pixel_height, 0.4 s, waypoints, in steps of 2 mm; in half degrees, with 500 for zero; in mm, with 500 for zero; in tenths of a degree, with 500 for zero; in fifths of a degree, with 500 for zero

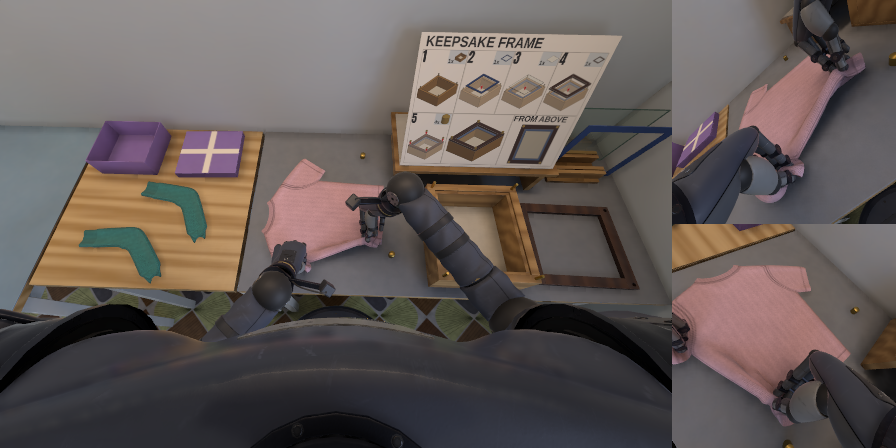R 82 675 269, -5 87 -48, -29 45 84, 0, tips 15 36 126, 21 50 125, 3 51 126, -12 47 122, -28 49 109. L -95 701 193, 0 100 0, -10 0 -100, 0, tips 16 -40 126, 22 -52 126, 6 -51 127, -13 -47 122, -28 -49 109. Base. Head 0 66. Camera 1498, 0 91 41, 100 0 0

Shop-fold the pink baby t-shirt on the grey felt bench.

R365234412t505536483i498480491m502490494r500500500l500501500 L300260406493500500500t504464482i498520491m499512494r500500500l500499500 B500500500 E501500
